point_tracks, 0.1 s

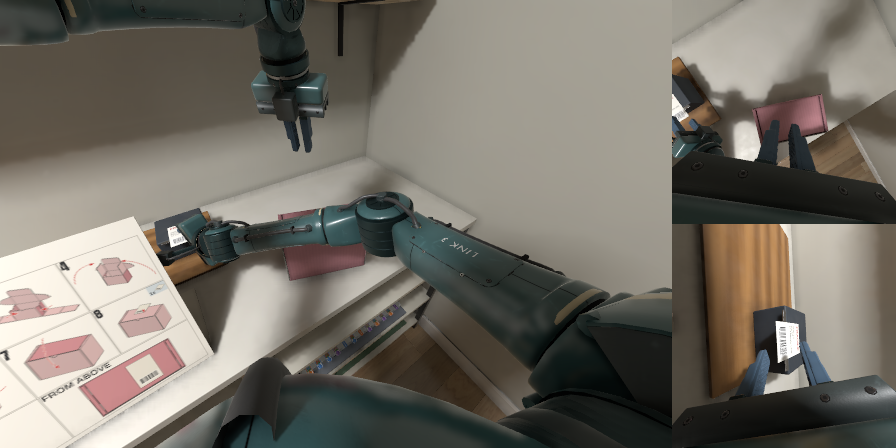R -368 35 564, -75 0 66, -36 -84 -41, 43. L -67 -158 442, 4 53 84, 98 13 -12, 15. Base. Head -15 41. Camera 1320, 0 -75 -66
0: (206.8, 239.5, 0.485)
1: (196.4, 246.9, 0.577)
2: (180.8, 226.8, 0.551)
10: (287.9, 77.3, 0.341)
11: (309.4, 143.9, 0.440)
12: (292.5, 142.4, 0.445)
base: (0.000, 0.000, 0.000)
head: (-0.269, 0.721)

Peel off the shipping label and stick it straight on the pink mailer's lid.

0: (204.7, 240.1, 0.498)
1: (195.0, 247.2, 0.590)
2: (179.7, 227.5, 0.564)
10: (287.9, 77.2, 0.341)
11: (309.4, 143.8, 0.440)
12: (292.5, 142.4, 0.444)
